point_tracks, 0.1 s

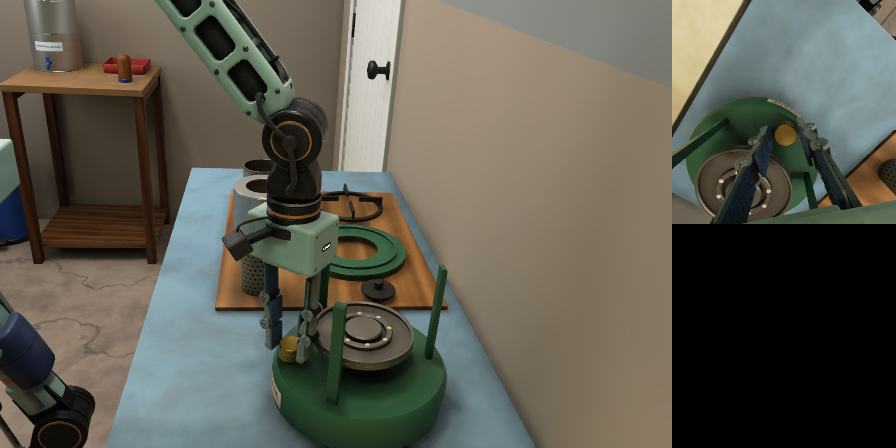R -62 150 763, -6 90 44, -85 -28 44, 37. Base. Camera 568, 7 -90 -44
0: (291.0, 257.7, 0.710)
1: (306.2, 345.1, 0.750)
2: (270.9, 329.4, 0.775)
base: (0.000, 0.000, 0.000)

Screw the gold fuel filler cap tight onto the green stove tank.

0: (291.3, 258.0, 0.710)
1: (306.5, 345.3, 0.750)
2: (271.1, 329.7, 0.775)
